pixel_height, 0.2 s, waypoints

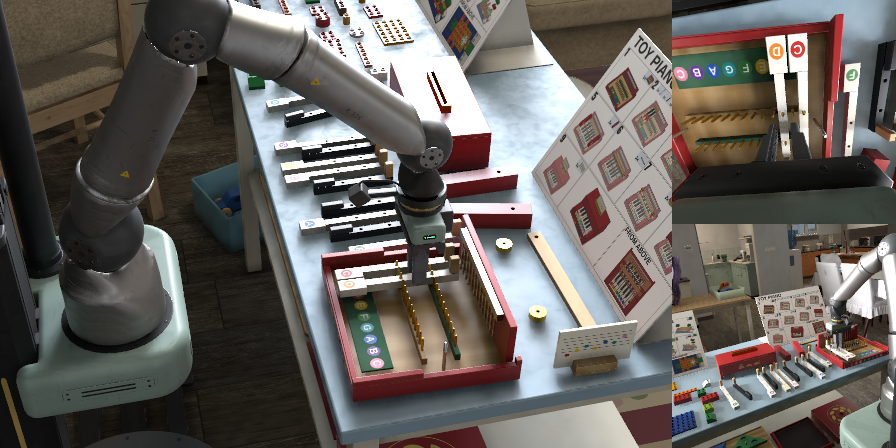R 110 1006 1141, 0 100 0, -17 0 98, 18. Base. Camera 1059, -1 63 78, 100 1 0

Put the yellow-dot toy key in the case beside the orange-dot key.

R416248083501500500500 B500499500
